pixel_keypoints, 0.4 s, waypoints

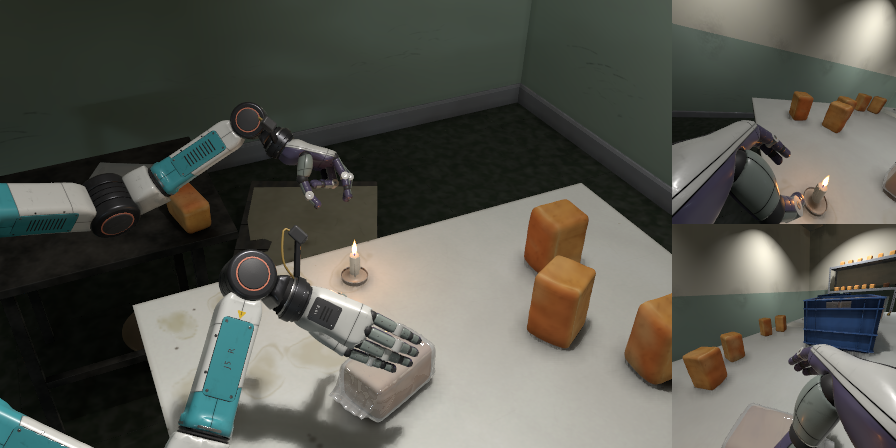R 68 153 1099, 58 32 75, 70 29 -66, 93, tips 15 -20 116, 21 113 113, 4 115 117, -13 116 113, -28 111 91. L -8 -51 1426, 31 94 -18, -92 25 -31, 47, tips 15 -16 122, 24 -79 123, 7 -78 123, -9 -31 78, -18 -32 70. Camera 932, -2 -81 -59

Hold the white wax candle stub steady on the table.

R498628505517634504573677504t500500500i500500500m500499500r500500500l500500500 L482390497484481497518468498t500501500i500500500m499501500r500500500l500500501
